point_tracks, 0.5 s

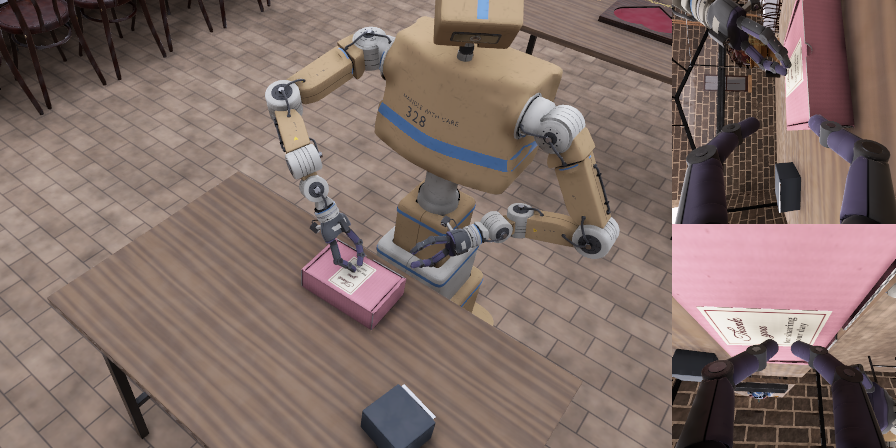R 51 106 1581, 45 84 30, 61 -54 58, 12, tips 0 -14 146, 0 15 146. L 210 88 1577, -93 34 -13, 10 58 81, 49, tips 0 33 146, 0 -33 147. Base. Camera 1282, 3 -71 -71
0: (333.6, 225.0, 1.545)
1: (350.7, 266.6, 1.571)
2: (357.9, 259.7, 1.590)
3: (0.000, -0.014, 0.146)
4: (0.000, 0.015, 0.146)
10: (456.3, 240.8, 1.593)
11: (414.8, 263.4, 1.605)
12: (415.2, 249.3, 1.549)
13: (0.000, 0.033, 0.146)
14: (0.000, -0.033, 0.147)
base: (0.000, 0.000, 0.000)

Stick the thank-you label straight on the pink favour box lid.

0: (336.4, 226.1, 1.562)
1: (353.4, 267.4, 1.589)
2: (360.7, 260.1, 1.608)
3: (0.000, -0.015, 0.146)
4: (0.000, 0.016, 0.147)
10: (456.4, 240.8, 1.593)
11: (415.0, 263.4, 1.605)
12: (415.3, 249.4, 1.549)
